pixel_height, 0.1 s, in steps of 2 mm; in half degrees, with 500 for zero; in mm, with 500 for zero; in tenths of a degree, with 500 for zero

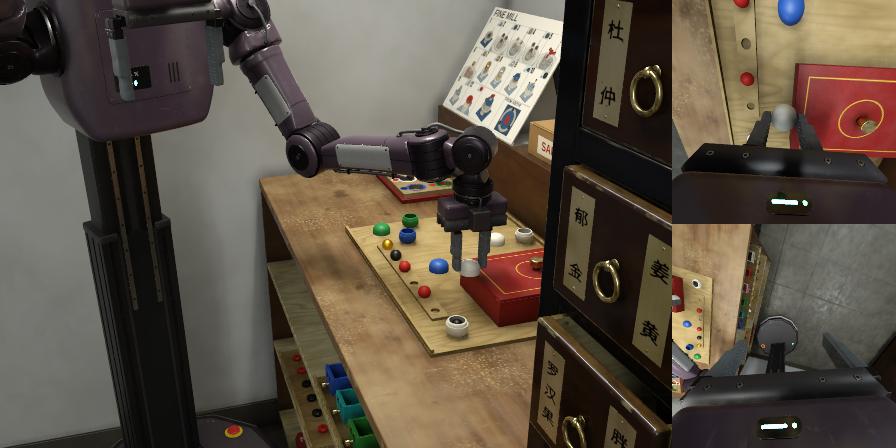R -210 180 895, 0 100 0, -80 0 -60, 110. L 217 566 1146, 0 100 0, 98 0 21, 37. Base. Camera 1521, -1 39 92, 100 4 0

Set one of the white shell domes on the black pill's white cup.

R172082671500500500500 L462274476500500500498 B500500500
